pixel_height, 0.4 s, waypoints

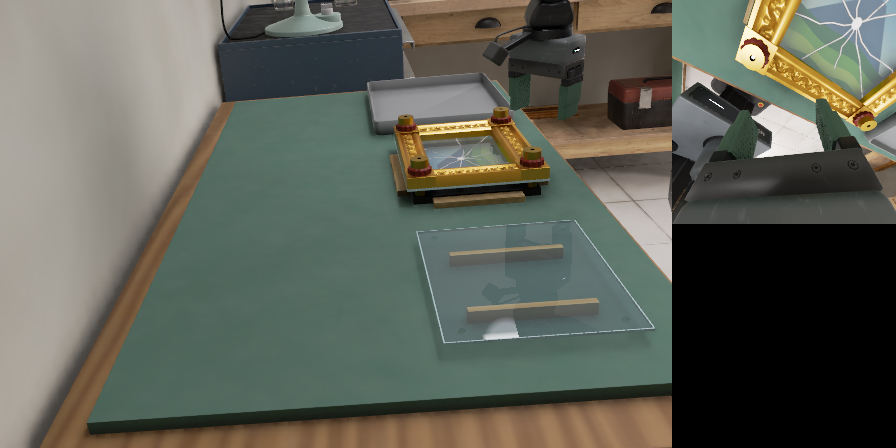R 288 315 1055, -1 100 1, -67 -2 74, 72. Base. Camera 448, -3 42 91, 100 8 0

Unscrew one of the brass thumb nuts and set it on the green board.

R533133107498547500500 B500500500
